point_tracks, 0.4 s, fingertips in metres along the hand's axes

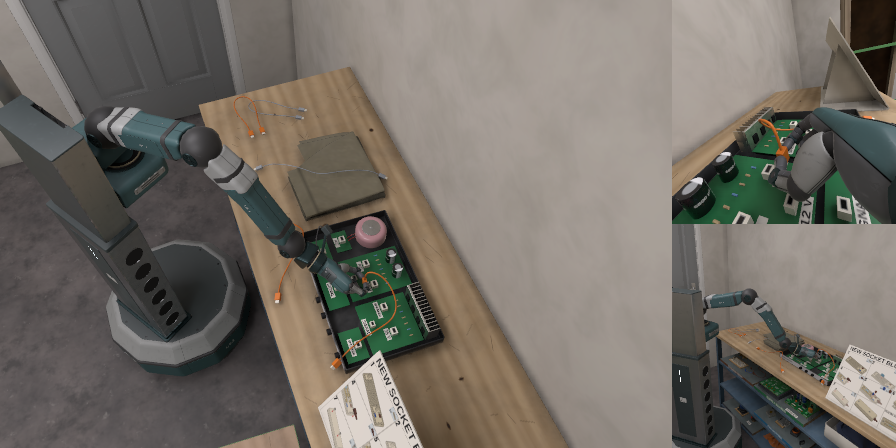R 85 162 1518, 79 17 58, 30 73 -61, 5, tips 18 33 106, 18 60 107, 7 45 62. Base. Camera 1410, 0 -55 -83
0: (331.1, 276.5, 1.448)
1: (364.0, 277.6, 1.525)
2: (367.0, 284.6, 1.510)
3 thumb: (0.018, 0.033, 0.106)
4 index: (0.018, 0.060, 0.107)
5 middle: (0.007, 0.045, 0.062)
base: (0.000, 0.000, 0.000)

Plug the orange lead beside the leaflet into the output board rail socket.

0: (336.7, 275.5, 1.450)
1: (369.0, 277.1, 1.528)
2: (371.5, 282.8, 1.516)
3 thumb: (0.018, 0.040, 0.102)
4 index: (0.019, 0.052, 0.103)
